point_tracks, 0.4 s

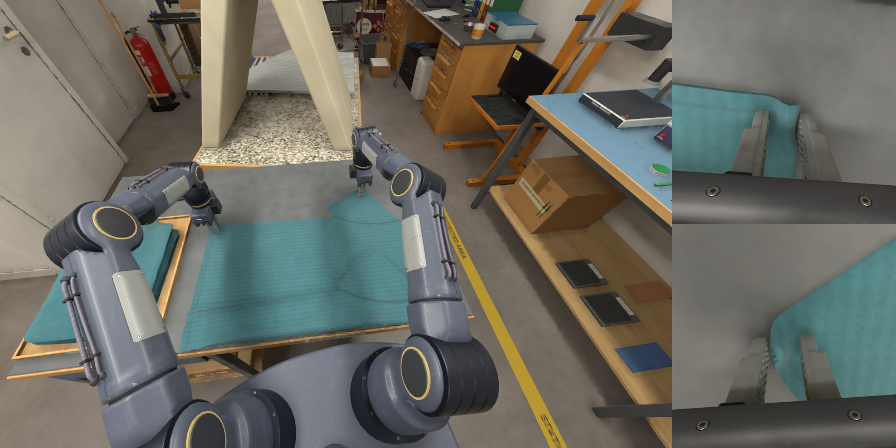R 91 -124 953, 0 63 78, 14 77 -62, 24. L -399 11 848, 0 63 78, -14 -77 62, 22. Base. Head -15 52. Camera 1510, 0 -61 -79
0: (361.9, 164.0, 0.859)
1: (358.2, 185.8, 0.967)
2: (360.5, 194.0, 0.939)
10: (200.4, 201.1, 0.754)
11: (216.2, 221.3, 0.861)
12: (214.2, 231.2, 0.834)
base: (0.000, 0.000, 0.000)
head: (-0.260, 0.908)

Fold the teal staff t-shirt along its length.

0: (362.2, 165.4, 0.859)
1: (358.6, 187.9, 0.964)
2: (360.6, 194.6, 0.941)
10: (200.5, 202.9, 0.754)
11: (216.2, 223.5, 0.858)
12: (214.6, 231.9, 0.836)
